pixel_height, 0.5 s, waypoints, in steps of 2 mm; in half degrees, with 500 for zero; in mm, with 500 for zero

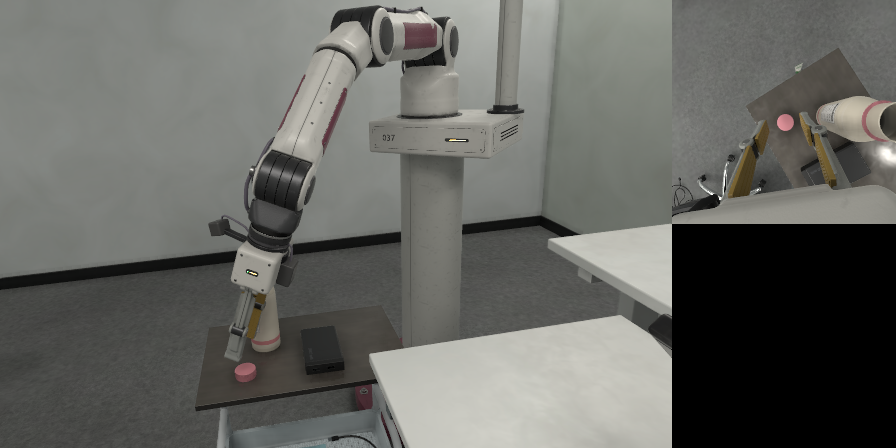R -175 410 666, -34 94 6, 19 0 98, 54. Camera 1016, -2 32 95, 100 6 0

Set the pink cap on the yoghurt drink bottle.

R245361280
